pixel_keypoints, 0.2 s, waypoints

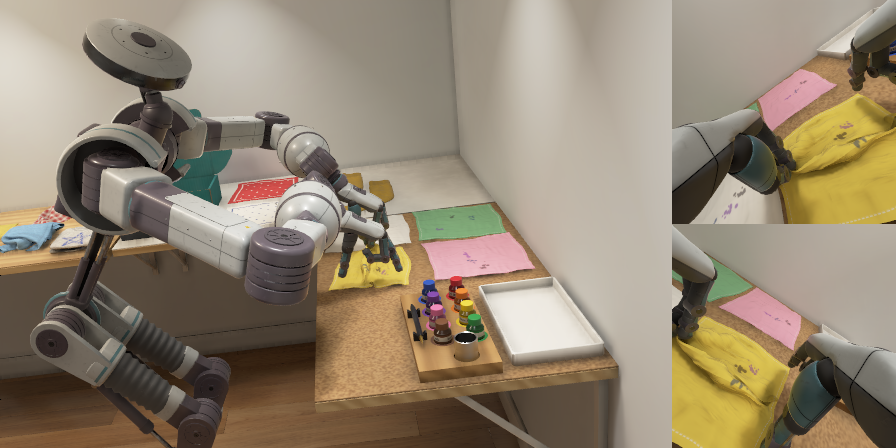R 87 112 1720, 12 93 35, 99 -11 -7, 84, tips 21 -13 152, 21 129 153, 8 54 93. L 96 43 1913, 13 93 34, -99 11 8, 0, tips 20 -51 152, 35 -61 154, 6 -67 152. Base. Camera 759, -13 -93 -34

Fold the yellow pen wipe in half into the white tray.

R528500501515569501552563501t500509501i500489502m500500500 Lt504478491i494517492m500504499 B500500500
